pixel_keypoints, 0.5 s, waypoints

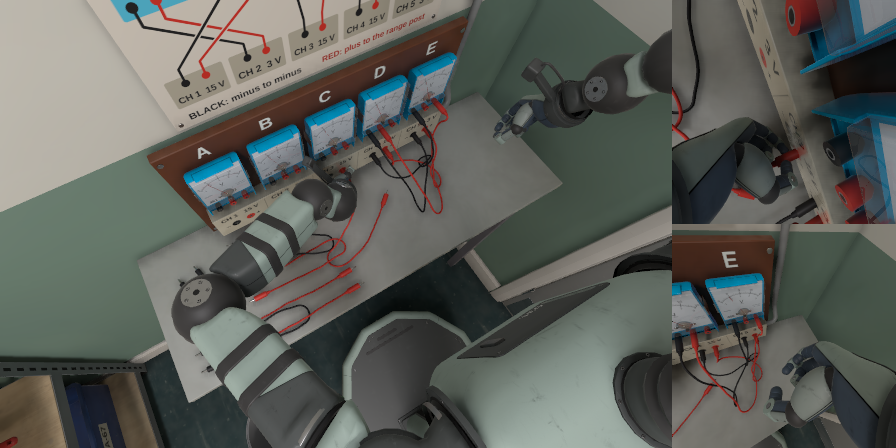R 284 -159 624, -54 46 70, 39 -60 70, 12, tips 14 22 91, 14 57 92, 5 36 62, -8 33 56. L 24 -118 806, 37 -70 62, 32 -52 -79, 2, tips 10 -28 89, 15 -48 93, 5 -38 53, -8 -36 47. Base. Camera 762, -1 -38 -93

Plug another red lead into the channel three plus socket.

R705294497641375494643362501t500500500i500500500m500500500r500500500 L489485486511425483507436490t500502500i500498500m500501500 B499500500
